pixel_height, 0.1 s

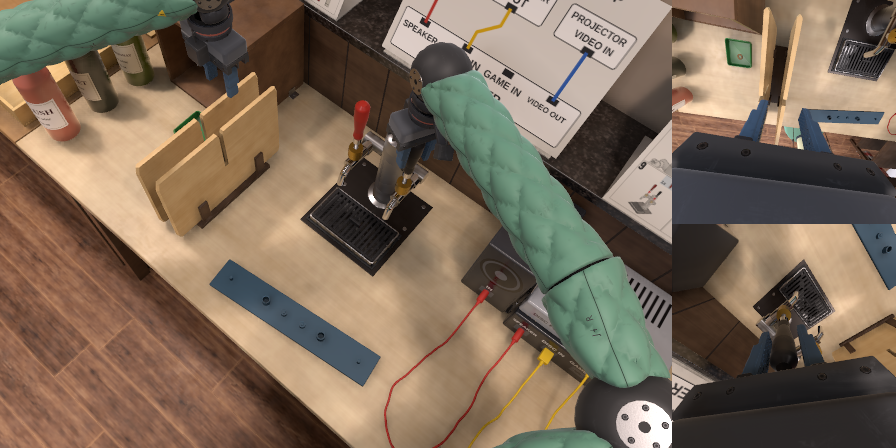R 186 782 538, 0 100 0, -91 0 -40, 36. L -156 733 650, 0 100 0, 73 0 -69, 44. Base. Camera 1073, 6 89 45, 100 -6 0

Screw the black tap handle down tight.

R412155291500441500500 L221080340 B500500500
